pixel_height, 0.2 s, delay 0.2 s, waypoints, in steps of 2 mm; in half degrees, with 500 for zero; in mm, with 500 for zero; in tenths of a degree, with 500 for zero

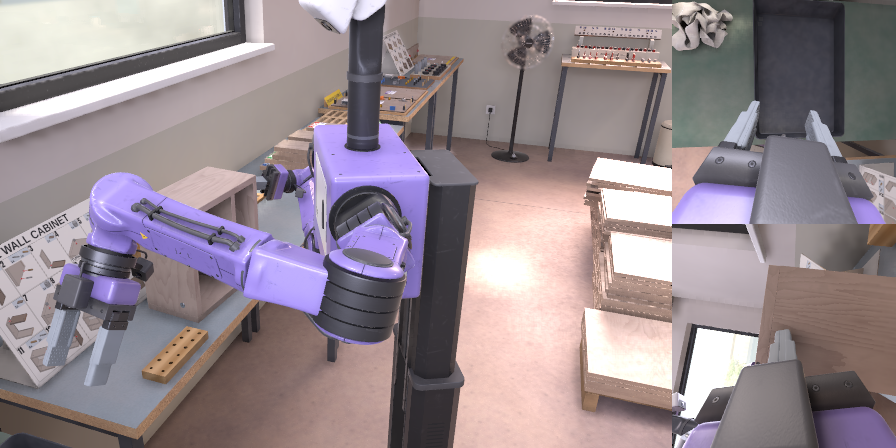R -250 605 1567, -80 -16 -58, -28 95 13, 0. L -326 487 613, -26 86 -45, -87 0 49, 67. Base. Camera 1663, 0 42 91, 100 -1 0

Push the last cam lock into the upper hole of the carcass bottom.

R244182530500500500501 L075367587500500500500 B500500500
